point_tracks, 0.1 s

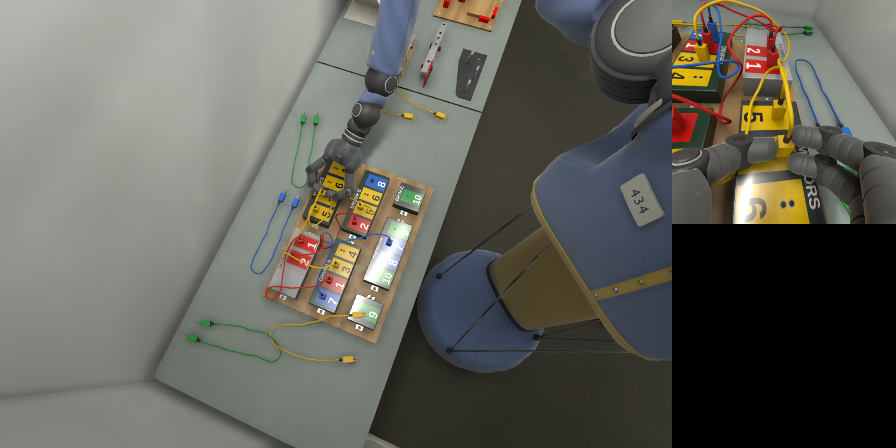R -39 -90 1181, -46 79 41, -84 -53 9, 10, tips 0 -17 159, 15 15 161, -15 15 161. Base. Camera 2005, -5 -32 -95
0: (340.4, 158.1, 1.132)
1: (325.9, 195.4, 1.180)
2: (317.5, 190.1, 1.183)
3: (0.000, -0.017, 0.159)
4: (0.015, 0.015, 0.161)
5: (-0.015, 0.015, 0.161)
base: (0.000, 0.000, 0.000)

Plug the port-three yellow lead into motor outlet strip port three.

0: (340.2, 158.2, 1.134)
1: (327.2, 196.3, 1.181)
2: (316.0, 189.3, 1.185)
3: (0.000, -0.024, 0.159)
4: (0.015, 0.022, 0.161)
5: (-0.015, 0.022, 0.161)
